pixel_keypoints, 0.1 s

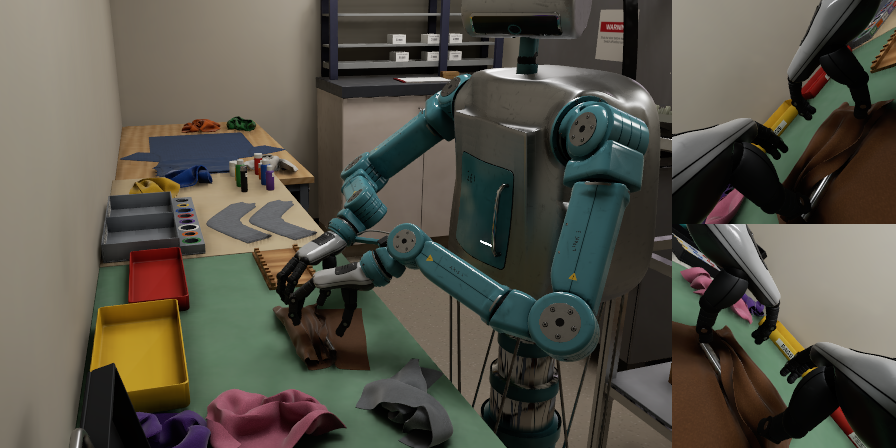R -61 145 1293, -25 96 12, -78 -13 -61, 65, tips 15 8 124, 21 88 126, 4 87 125. L -30 178 1190, -30 90 31, 95 31 4, 65, tips 15 -7 125, 21 -87 126, 4 -87 125. Base. Camera 589, 0 -95 -31

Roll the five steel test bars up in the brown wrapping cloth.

R484519499485607498455606500t500504500i500496500m500495500 L504555500505652499463632502t500496500i500504500m500505500
